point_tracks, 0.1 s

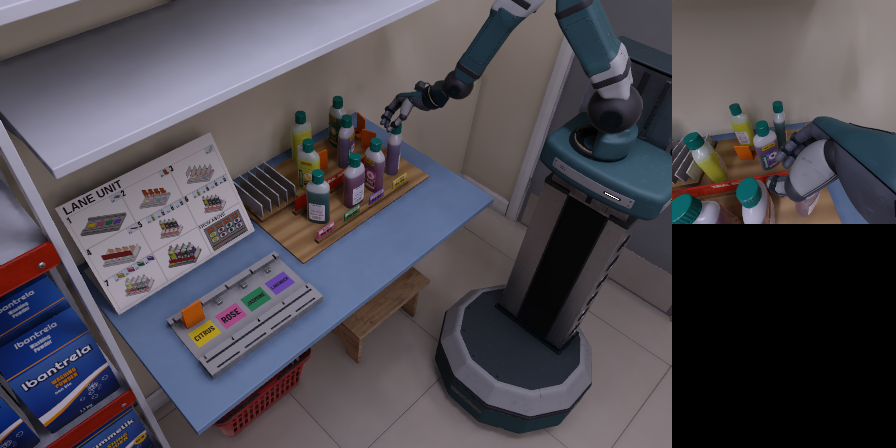R 146 -281 1581, -61 72 33, -28 -58 76, 21, tips 15 29 124, 21 64 125, 4 65 125. Base. Camera 2022, 1 -69 -72
0: (414.4, 89.7, 1.541)
1: (389.3, 127.0, 1.565)
2: (384.1, 120.5, 1.597)
3: (0.015, 0.029, 0.124)
4: (0.021, 0.064, 0.125)
5: (0.004, 0.065, 0.125)
base: (0.000, 0.000, 0.000)

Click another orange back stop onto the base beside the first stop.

0: (409.4, 85.0, 1.590)
1: (381.8, 118.8, 1.611)
2: (379.0, 113.6, 1.646)
3: (0.015, 0.028, 0.124)
5: (0.003, 0.065, 0.125)
